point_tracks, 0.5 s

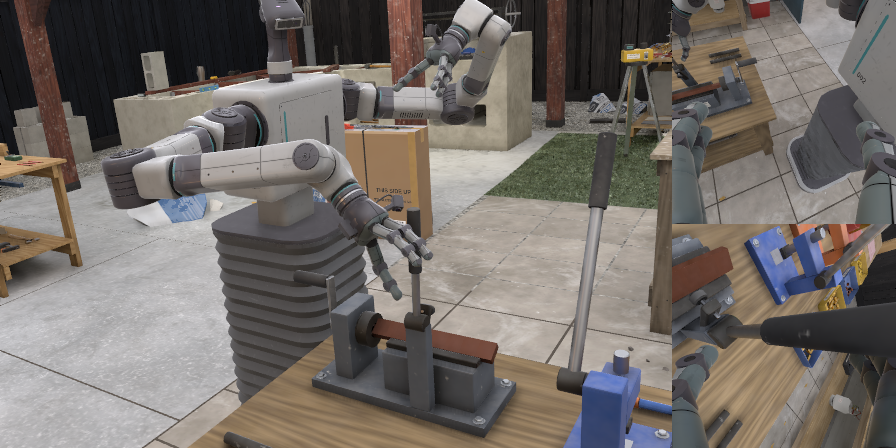R 116 82 1066, 57 76 -32, 20 -50 -84, 120, tips 0 -69 145, 12 68 147, -12 68 146. L 196 -327 1555, -60 78 -20, -53 -20 82, 126, tips 0 75 145, 12 -74 147, -12 -74 147. Camera 704, -9 -95 -31
0: (363.1, 218.0, 1.105)
1: (394.0, 290.9, 1.125)
2: (418.6, 253.4, 1.007)
3: (0.000, -0.069, 0.145)
4: (0.012, 0.068, 0.147)
5: (-0.012, 0.068, 0.146)
10: (445.0, 50.1, 1.578)
11: (398.0, 85.5, 1.615)
12: (436.8, 87.4, 1.495)
13: (0.000, 0.075, 0.145)
14: (0.012, -0.074, 0.147)
15: (-0.012, -0.074, 0.147)

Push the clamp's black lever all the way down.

0: (368.9, 217.6, 1.124)
1: (399.3, 290.7, 1.135)
2: (432.0, 243.4, 1.033)
4: (0.012, 0.068, 0.146)
10: (445.0, 50.2, 1.578)
11: (397.9, 85.6, 1.614)
12: (436.8, 87.4, 1.494)
